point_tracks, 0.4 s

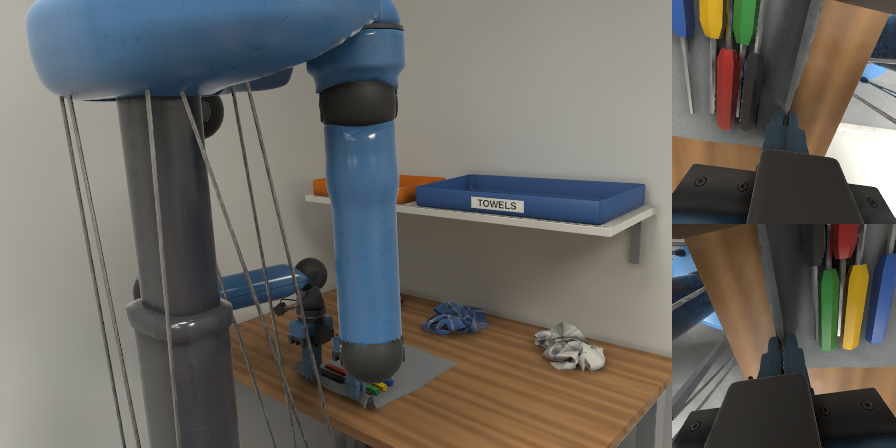R 43 346 1238, 1 99 17, 70 -13 70, 7. L -53 331 1337, 1 99 16, -70 12 -70, 4. Camera 623, -5 -98 -20
0: (355.2, 334.1, 1.218)
1: (351.2, 391.1, 1.229)
2: (359.8, 386.9, 1.247)
10: (310.3, 319.0, 1.318)
11: (307.4, 371.9, 1.329)
12: (315.2, 368.7, 1.345)

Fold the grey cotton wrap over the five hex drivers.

0: (361.3, 326.3, 1.229)
1: (354.6, 383.7, 1.233)
2: (362.9, 380.7, 1.252)
10: (316.5, 311.8, 1.329)
11: (311.1, 364.7, 1.335)
12: (317.6, 362.7, 1.350)
